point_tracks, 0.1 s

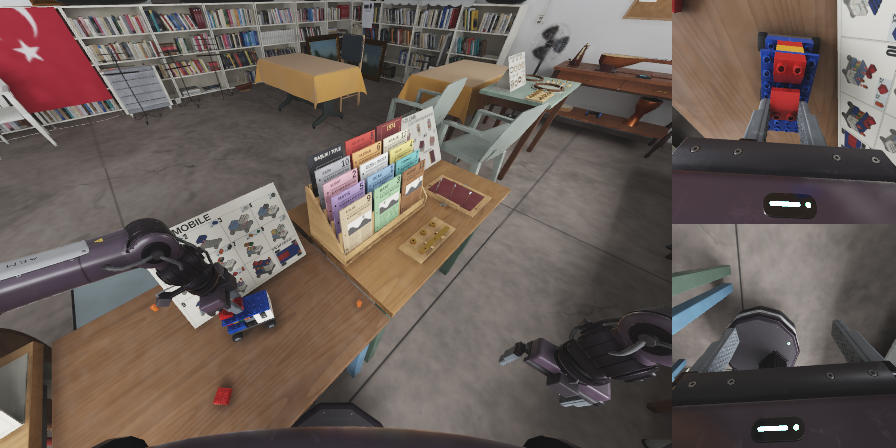R 450 353 511, 0 70 71, 77 45 -44, 110. L -270 213 605, 19 63 75, -38 -66 65, 30. Base. Head 0 46. Camera 716, 0 -70 -72
0: (572.4, 364.6, 0.425)
1: (501.0, 357.2, 0.539)
2: (567.5, 400.6, 0.482)
10: (207.8, 282.8, 0.515)
11: (234.5, 293.8, 0.622)
12: (236.1, 310.4, 0.589)
base: (0.000, 0.000, 0.000)
head: (-0.001, 0.798)

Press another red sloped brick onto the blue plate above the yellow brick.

0: (572.1, 364.4, 0.425)
1: (500.8, 357.1, 0.540)
2: (567.3, 400.4, 0.482)
10: (209.2, 284.7, 0.523)
11: (235.9, 299.9, 0.620)
12: (236.6, 306.5, 0.607)
head: (0.001, 0.800)
